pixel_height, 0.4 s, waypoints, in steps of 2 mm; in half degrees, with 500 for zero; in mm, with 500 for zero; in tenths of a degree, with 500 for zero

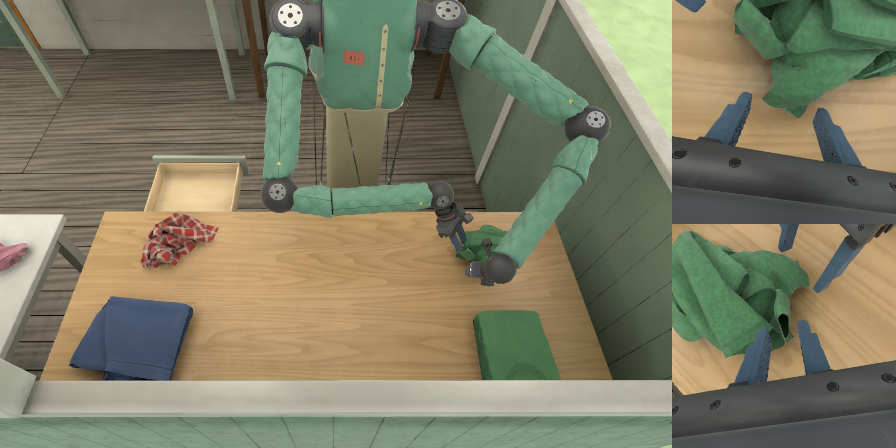R 428 1210 775, 47 82 -32, -57 0 -82, 30. L 487 1259 684, 5 91 42, 99 0 -13, 68. Base. Camera 2116, 0 82 57, 100 -1 0

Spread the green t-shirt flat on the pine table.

R463248440500500500500 L476273418 B500500500
